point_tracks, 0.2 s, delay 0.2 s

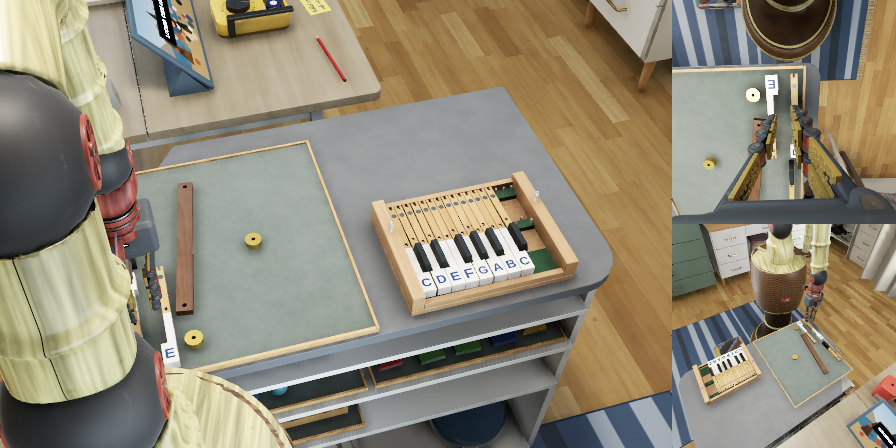R -278 109 1145, 1 67 75, -96 22 -18, 21. Base. Camera 1754, 1 -66 -75
0: (123.1, 245.3, 1.056)
1: (154.6, 296.1, 1.149)
2: (126.1, 302.8, 1.141)
base: (0.000, 0.000, 0.000)

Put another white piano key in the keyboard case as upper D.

0: (119.8, 264.6, 1.083)
1: (148.3, 313.3, 1.176)
2: (123.1, 319.1, 1.169)
